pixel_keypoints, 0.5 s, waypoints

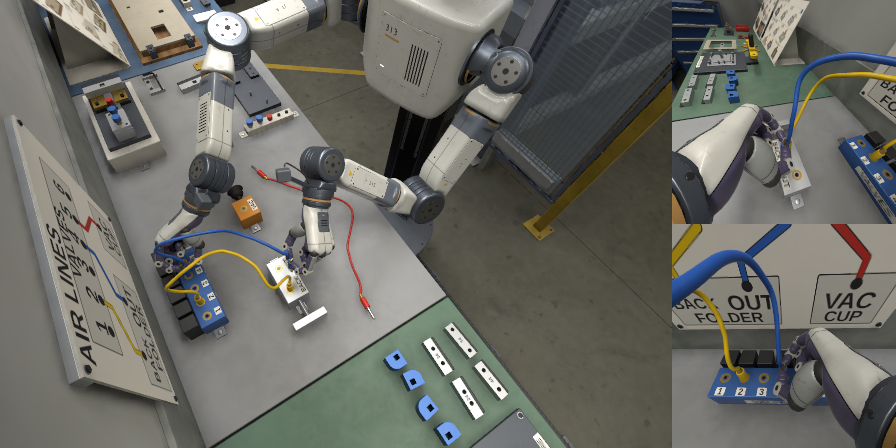R -330 102 817, 12 92 37, -96 20 -19, 3, tips 18 34 107, 19 57 109, 6 46 63, -10 43 56, -22 42 50. L -96 86 794, -58 67 47, -52 -75 41, 2, tips 18 -34 107, 19 -57 109, 7 -45 63, -10 -43 56, -22 -41 51. Base. Camera 842, 4 -51 -86

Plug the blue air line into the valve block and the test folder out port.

R336500523355572521347575523t503522484i505477482m500500500r500499500l501500500 L486504500452555499456565502t503477485i505523481m500500500r500500500l501500500 B500500500
